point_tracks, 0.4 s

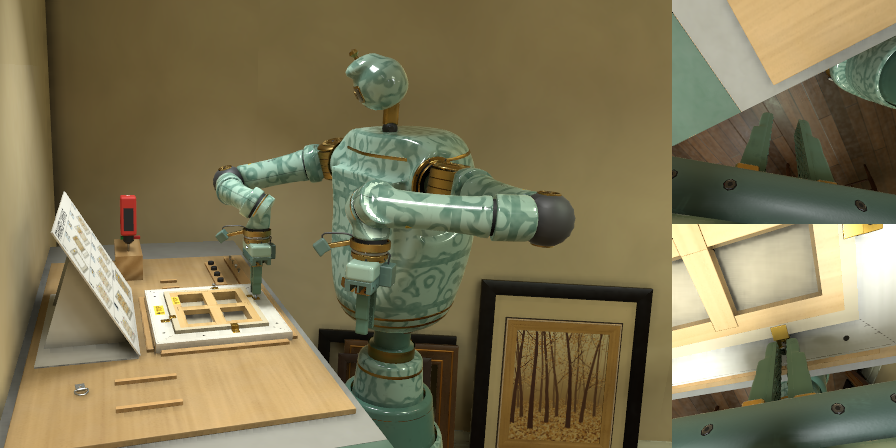R -200 161 1550, -4 98 19, -34 -20 92, 8. L 50 174 1085, -5 97 22, 34 -19 92, 24. Base. Camera 1450, 5 -97 -22
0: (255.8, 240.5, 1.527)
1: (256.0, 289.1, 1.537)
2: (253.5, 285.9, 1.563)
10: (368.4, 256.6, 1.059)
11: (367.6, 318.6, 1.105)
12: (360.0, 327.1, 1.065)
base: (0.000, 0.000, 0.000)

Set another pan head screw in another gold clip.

0: (255.7, 242.2, 1.528)
1: (255.6, 290.3, 1.542)
2: (253.8, 288.0, 1.560)
10: (368.3, 256.7, 1.059)
11: (367.5, 318.7, 1.106)
12: (360.0, 327.2, 1.065)
